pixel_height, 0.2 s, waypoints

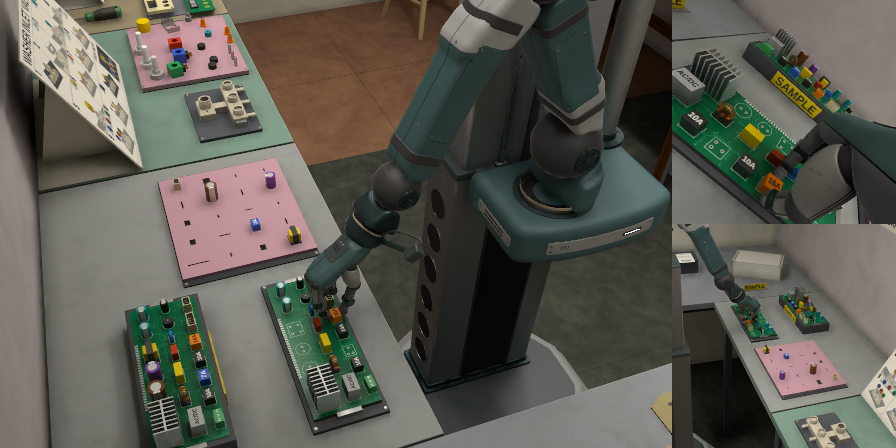R -8 875 762, 2 100 -6, -94 0 -34, 7, tips 15 30 124, 16 58 126, 7 45 63. Base. Camera 909, 0 67 74, 100 0 0

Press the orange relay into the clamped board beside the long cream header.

R332302051501500499504t500497500i499503500m500500500 B501500500
